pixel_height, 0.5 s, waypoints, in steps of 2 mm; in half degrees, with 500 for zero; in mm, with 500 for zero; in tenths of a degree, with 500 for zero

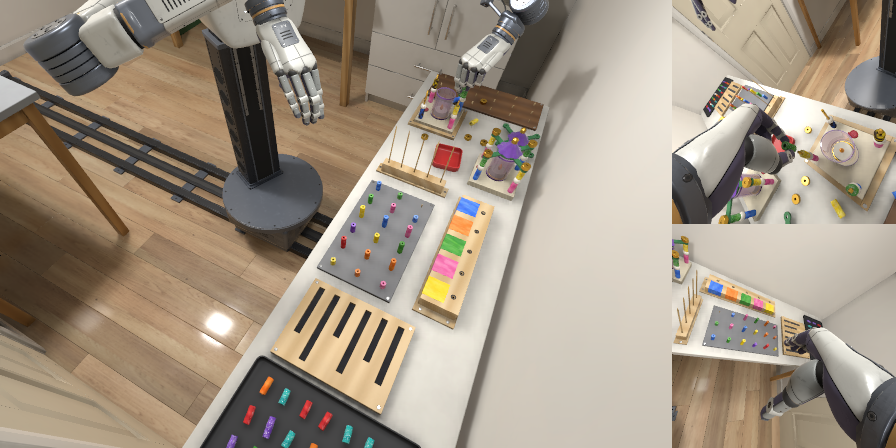R -54 428 602, 0 100 0, 61 0 -79, 96, tips 15 -12 123, 21 106 124, 4 106 125, -13 107 122, -28 104 102. L 363 564 859, 0 100 0, 85 0 52, 2, tips 15 -35 124, 16 -60 125, 6 -45 63, -10 -43 56, -22 -42 51. Base. Camera 1517, 3 81 58, 100 -4 0

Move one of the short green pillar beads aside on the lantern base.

R299097544 L463088474500500499499t501491497i501508497m500501500r500500500l501501501 B500500500
